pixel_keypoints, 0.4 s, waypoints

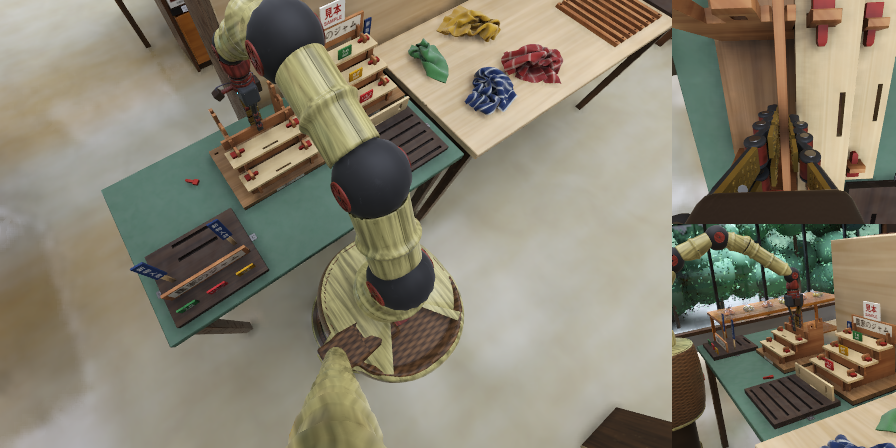R -270 -347 965, 0 38 93, 57 76 -31, 9. Base. Camera 911, 0 -36 -93

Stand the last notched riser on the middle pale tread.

R411308500419343503425356497 B500500500
